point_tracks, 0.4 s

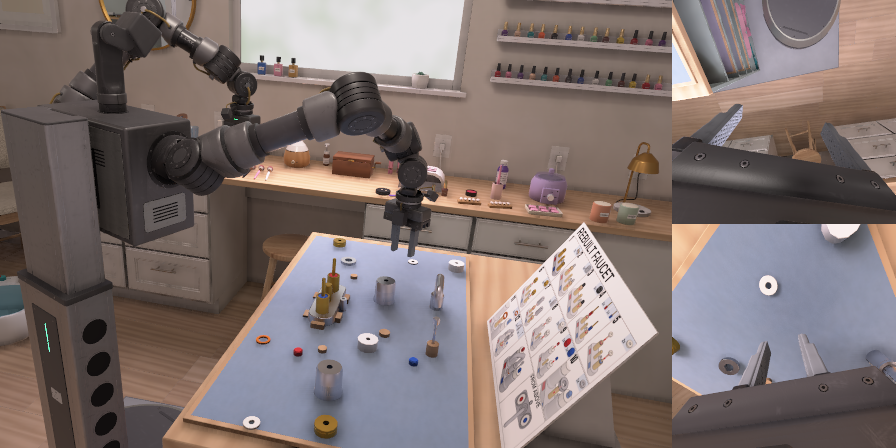R 173 64 1364, -7 93 36, 77 28 -57, 40. L -286 -215 1611, -6 93 36, -82 -25 52, 110. Base. Camera 619, 6 -93 -36
0: (407.5, 204.1, 1.321)
1: (392.2, 244.4, 1.381)
2: (411.8, 251.5, 1.347)
10: (241.0, 112.9, 1.567)
11: (226.0, 148.6, 1.644)
12: (256.9, 156.5, 1.577)
base: (0.000, 0.000, 0.000)

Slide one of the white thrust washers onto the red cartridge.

0: (418.2, 208.0, 1.388)
1: (403.5, 246.5, 1.447)
2: (422.8, 253.0, 1.414)
10: (241.1, 112.9, 1.567)
11: (226.1, 148.6, 1.644)
12: (257.0, 156.5, 1.577)
